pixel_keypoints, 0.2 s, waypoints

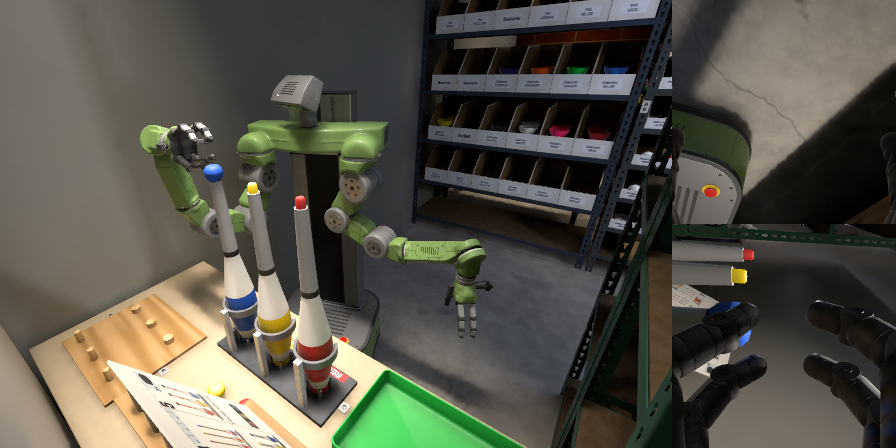R -310 -175 780, 73 23 -64, -3 -93 -36, 26, tips 18 -21 146, 18 21 146, -18 20 146, -18 -20 146. L 413 313 1127, 4 89 45, 0 45 -89, 126, tips 18 74 147, 18 -74 147, -18 -74 147, -18 74 147. Base. Camera 1341, -5 -89 -45

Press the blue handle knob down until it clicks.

R343375494369397499364368492t500501501i500501501m500501500r500499501 L626594500629661500614616500 B500500500
